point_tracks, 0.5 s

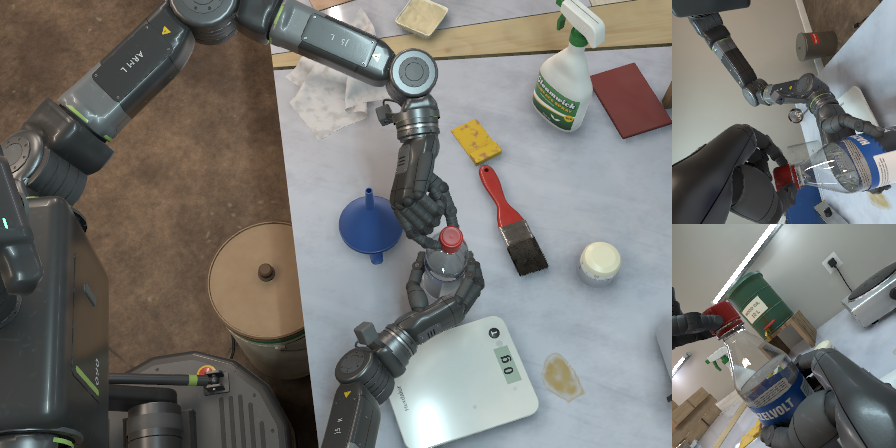R 169 57 1218, 15 -84 52, 96 0 -28, 56, tips 18 15 124, 20 86 125, 5 84 125, -12 82 122, -28 83 109. L 159 9 1107, 66 73 19, 66 -68 30, 7, tips 16 -36 121, 16 -74 124, 6 -43 70, -10 -41 62, -21 -40 56. Camera 1231, -7 -46 -89
0: (436.3, 329.1, 1.156)
1: (418.6, 259.1, 1.229)
2: (466.6, 259.7, 1.208)
3: (0.018, 0.015, 0.124)
4: (0.020, 0.086, 0.125)
5: (0.005, 0.084, 0.125)
6: (-0.012, 0.082, 0.122)
7: (-0.028, 0.083, 0.109)
10: (392.0, 166.8, 1.084)
11: (452.2, 222.6, 1.111)
12: (440.4, 235.6, 1.103)
13: (0.016, -0.036, 0.121)
14: (0.016, -0.074, 0.124)
15: (0.006, -0.043, 0.070)
16: (-0.010, -0.041, 0.062)
17: (-0.021, -0.040, 0.056)

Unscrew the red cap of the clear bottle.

0: (436.2, 328.7, 1.158)
1: (423.2, 259.1, 1.229)
2: (461.2, 259.5, 1.213)
3: (0.021, 0.075, 0.093)
4: (0.020, 0.050, 0.117)
5: (0.005, 0.063, 0.120)
6: (-0.012, 0.071, 0.120)
10: (391.6, 166.5, 1.082)
11: (450.2, 224.3, 1.108)
12: (441.4, 233.9, 1.102)
13: (0.023, -0.083, 0.093)
14: (0.025, -0.018, 0.092)
15: (0.006, -0.043, 0.065)
16: (-0.010, -0.042, 0.057)
17: (-0.021, -0.040, 0.052)
